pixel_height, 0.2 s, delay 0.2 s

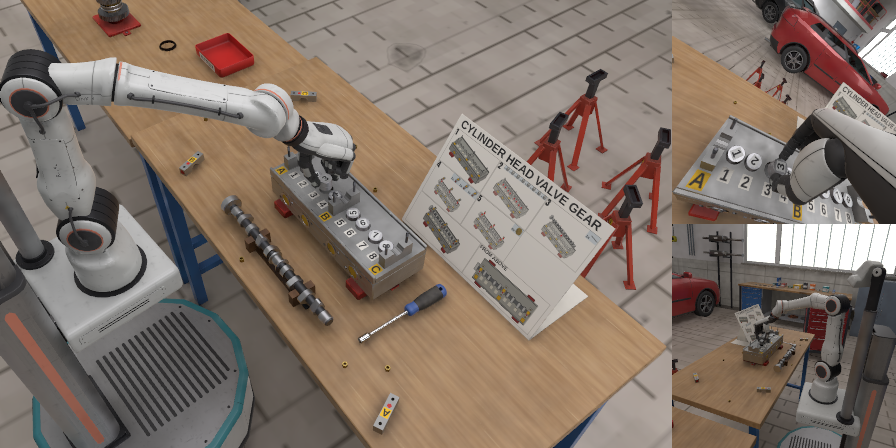R -27 1036 1034, 0 100 -1, 90 1 44, 14, tips 22 42 177, 22 89 178, 10 64 89, -15 61 79, -31 59 72. Base. Camera 1178, 0 76 65, 100 0 0

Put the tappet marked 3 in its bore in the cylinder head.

R325178136500501500486t500512497i502488497m500500500r500500500l501499501
